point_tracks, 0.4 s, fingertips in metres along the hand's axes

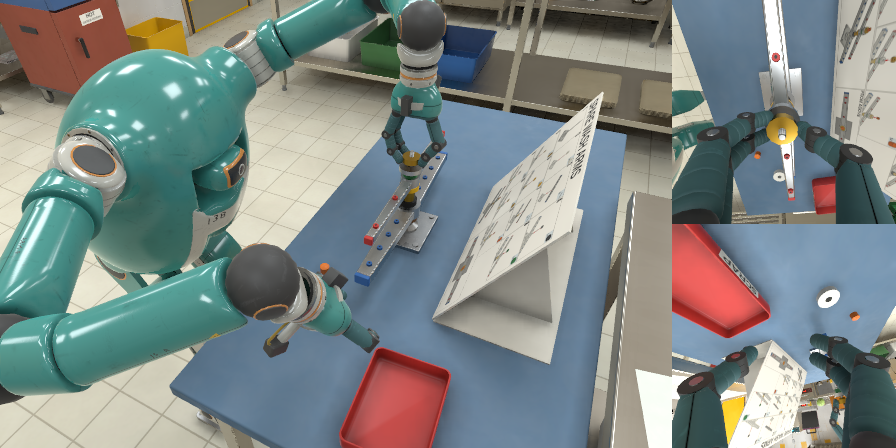R 22 131 661, 40 32 86, -65 -56 51, 57, tips 0 -38 145, 12 36 146, -12 36 146. L 142 -125 871, 5 76 65, 81 36 -47, 24, tips 0 20 145, 12 -19 146, -12 -21 146. Base. Camera 663, -4 -75 -66
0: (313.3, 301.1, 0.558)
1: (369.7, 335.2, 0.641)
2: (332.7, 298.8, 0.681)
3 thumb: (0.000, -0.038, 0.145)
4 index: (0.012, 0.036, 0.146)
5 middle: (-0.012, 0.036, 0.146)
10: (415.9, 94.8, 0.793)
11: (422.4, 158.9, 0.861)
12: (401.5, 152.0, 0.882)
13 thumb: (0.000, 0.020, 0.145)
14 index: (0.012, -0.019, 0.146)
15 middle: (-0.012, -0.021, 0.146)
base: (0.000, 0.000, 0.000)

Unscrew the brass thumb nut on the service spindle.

0: (313.0, 301.9, 0.558)
1: (369.5, 336.1, 0.641)
2: (332.3, 299.3, 0.681)
4 index: (0.012, 0.037, 0.146)
5 middle: (-0.012, 0.037, 0.146)
10: (415.9, 93.9, 0.791)
11: (418.7, 152.8, 0.873)
12: (404.5, 156.2, 0.867)
13 thumb: (0.000, 0.007, 0.140)
14 index: (0.012, -0.011, 0.143)
15 middle: (-0.012, -0.009, 0.142)
